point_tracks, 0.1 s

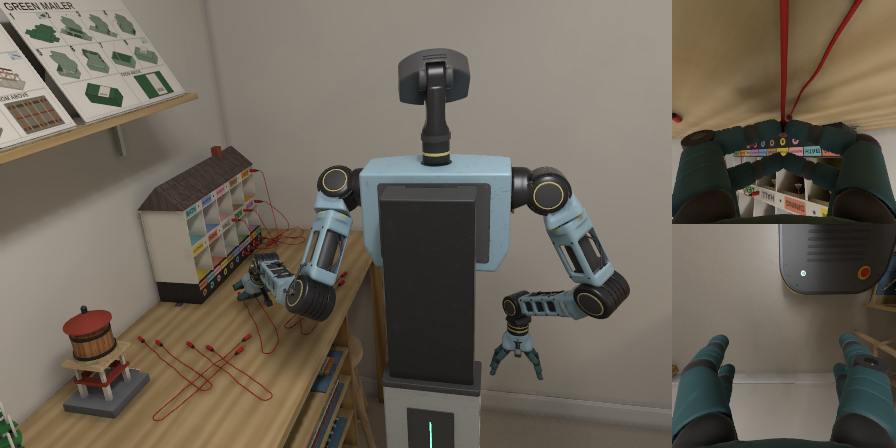R 532 430 1592, 8 93 36, -96 -2 28, 112, tips 19 -66 131, 19 66 131, -19 66 131, -19 -66 131. L -267 213 1690, -32 45 83, -85 25 -46, 2, tips 19 8 109, 19 -10 109, -19 -6 108, -19 6 108. Base. Camera 1681, -8 -93 -36
0: (516.5, 333.9, 1.549)
1: (538.7, 370.8, 1.574)
2: (491.8, 366.5, 1.611)
3: (0.019, -0.066, 0.131)
4: (0.019, 0.066, 0.131)
5: (-0.019, 0.066, 0.131)
6: (-0.019, -0.066, 0.131)
10: (257.7, 277.0, 1.590)
11: (246.7, 292.1, 1.684)
12: (253.2, 289.9, 1.695)
13: (0.019, 0.008, 0.109)
14: (0.019, -0.010, 0.109)
15: (-0.019, -0.006, 0.108)
16: (-0.019, 0.006, 0.108)
base: (0.000, 0.000, 0.000)

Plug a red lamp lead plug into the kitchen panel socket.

0: (516.5, 334.0, 1.549)
1: (538.7, 370.8, 1.574)
2: (491.8, 366.5, 1.611)
10: (258.3, 273.1, 1.599)
11: (246.4, 288.8, 1.691)
12: (252.1, 286.7, 1.701)
13: (0.019, 0.002, 0.105)
14: (0.019, -0.002, 0.103)
15: (-0.019, 0.000, 0.103)
16: (-0.019, -0.001, 0.103)
